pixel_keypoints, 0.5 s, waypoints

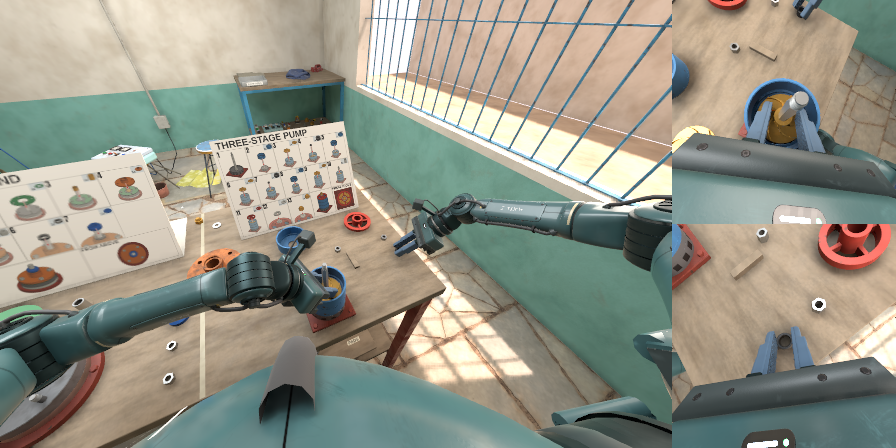R 189 74 670, -64 53 55, 7 -68 73, 21. L -23 138 502, 49 28 82, 64 53 -56, 34. Base. Camera 529, 0 -73 -68

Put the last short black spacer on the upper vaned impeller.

R597489417559532426558520419 L433569422487602411462557463
